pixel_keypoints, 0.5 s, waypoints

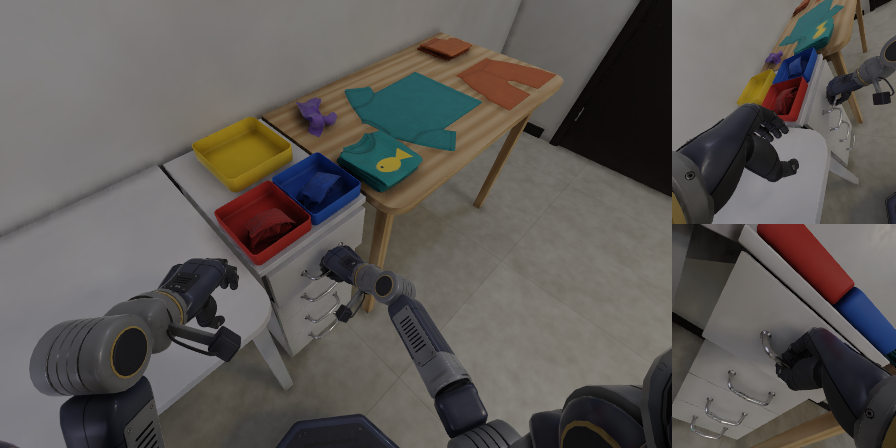R -20 128 828, -26 36 90, -63 -77 13, 0, tips 16 46 122, 20 54 126, 5 45 123, -12 50 121, -26 63 109. L -184 127 521, 2 51 86, -13 86 -50, 44, tips 15 -17 124, 21 -76 125, 4 -76 125, -13 -77 121, -27 -79 109. Base. Head -6 52. Camera 1370, 0 -62 -78

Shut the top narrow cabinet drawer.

R502549503493573503486561504t506528485i500478490m500497499r501497499l499501500 L359573499382645497394584502t500501500i500500500m501500499r500500500 B500500500
